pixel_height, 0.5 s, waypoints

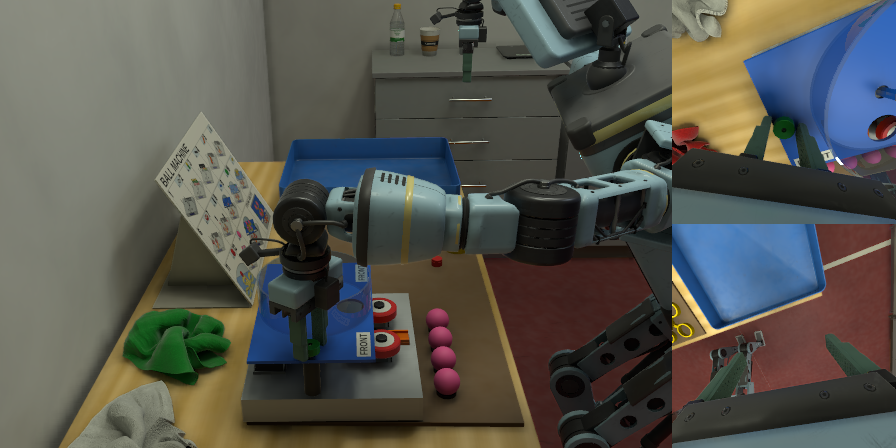R 324 438 1832, 0 100 0, 16 0 99, 110. L -55 591 856, 0 100 0, 57 0 82, 35. Base. Camera 728, -1 42 91, 100 3 0

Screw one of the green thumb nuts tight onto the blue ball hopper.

R466071291 L309343137500498500483 B500500500
